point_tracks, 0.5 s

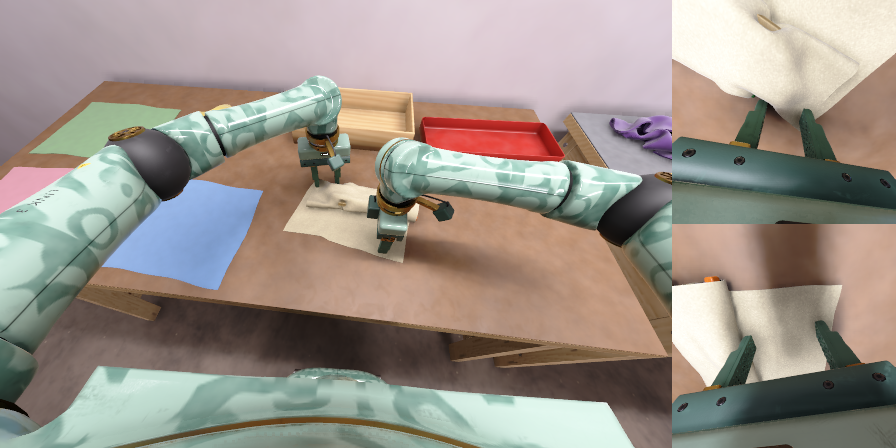R 107 18 539, 1 49 87, -13 87 -48, 72. L -23 -111 617, 3 55 84, -99 10 -3, 40. Base. Camera 480, 0 -54 -84
0: (393.4, 200.6, 0.434)
1: (383.6, 213.6, 0.561)
2: (382.0, 250.2, 0.517)
10: (322.4, 140.6, 0.517)
11: (314.2, 180.8, 0.616)
12: (337.7, 178.5, 0.618)
base: (0.000, 0.000, 0.000)

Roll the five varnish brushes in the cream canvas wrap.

0: (393.2, 202.1, 0.437)
1: (383.6, 214.1, 0.564)
2: (382.0, 250.8, 0.520)
10: (324.3, 144.7, 0.522)
11: (313.8, 184.0, 0.621)
12: (341.0, 181.5, 0.623)
